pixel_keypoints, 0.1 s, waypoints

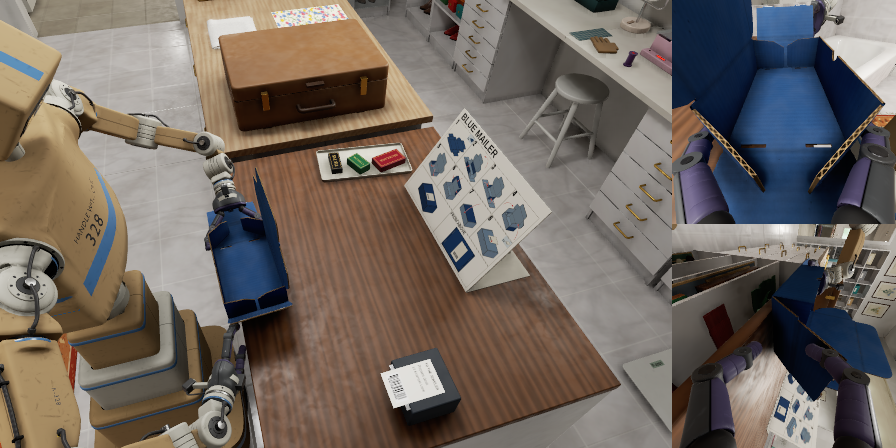R -221 264 1036, 6 -52 85, -10 -85 -52, 51, tips 0 -34 146, 0 33 146. L -268 44 1268, 33 90 -29, -93 27 -25, 126, tips 0 87 137, 0 -84 140. Base. Camera 1865, 1 -67 -75

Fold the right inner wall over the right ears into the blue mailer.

R402698506411660509403622508t500499500i500503500 L392466501378533501429512500t500499501i500504501 B501500500
